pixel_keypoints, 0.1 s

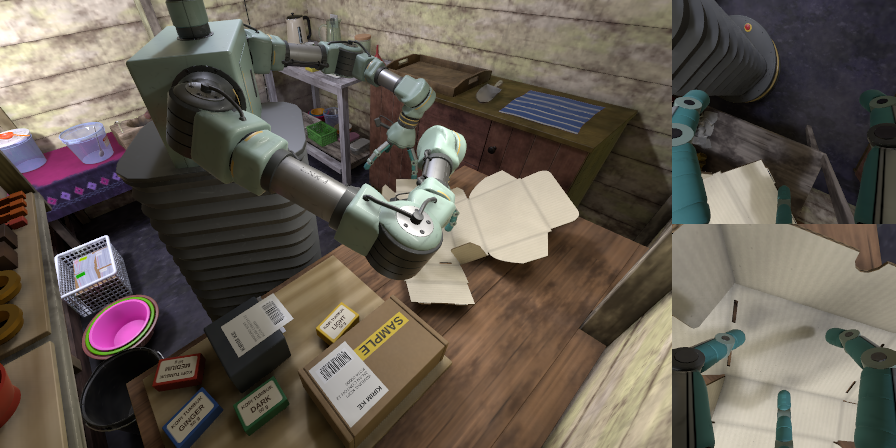R 229 19 802, 7 73 69, 31 -67 68, 101, tips 0 -57 146, 52 30 147, -51 30 147. L 178 -197 1058, -24 70 67, 4 -68 73, 142, tips 0 93 140, 80 -46 140, -80 -46 140. Base. Camera 1435, -6 -73 -68

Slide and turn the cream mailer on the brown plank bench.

R595459491585537499592495485t500506500i492495500m508495500 L557368489541397488548438487t500500500i501500500m500500500 B500500500
